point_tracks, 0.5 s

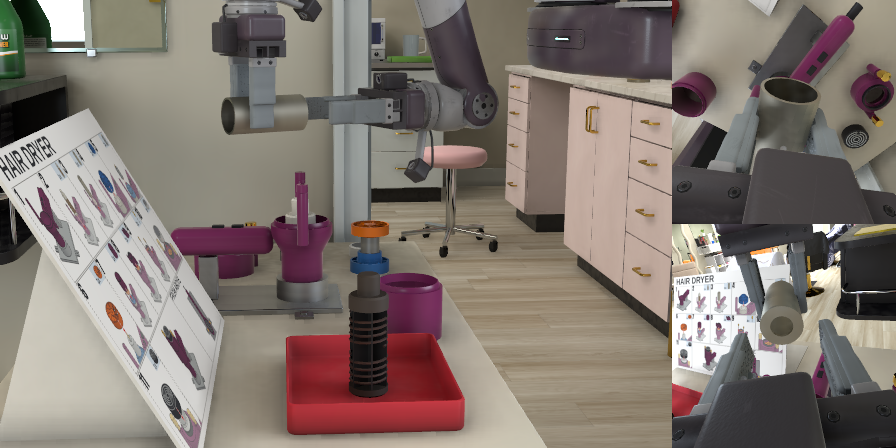R -13 -146 1274, -88 9 -46, -47 -17 87, 62. L -103 -133 1225, 0 98 20, -48 -18 86, 44. Base. Camera 361, 0 -98 -20
0: (404.4, 105.9, 1.329)
1: (339.7, 112.0, 1.238)
2: (310.3, 107.2, 1.310)
10: (250.3, 16.0, 1.201)
11: (241.6, 113.4, 1.252)
12: (262.5, 117.7, 1.197)
base: (0.000, 0.000, 0.000)

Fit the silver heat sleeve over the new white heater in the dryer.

0: (382.1, 107.3, 1.311)
1: (315.4, 113.7, 1.220)
2: (286.5, 108.8, 1.291)
10: (250.4, 15.8, 1.201)
11: (242.8, 113.4, 1.249)
12: (261.2, 117.2, 1.200)
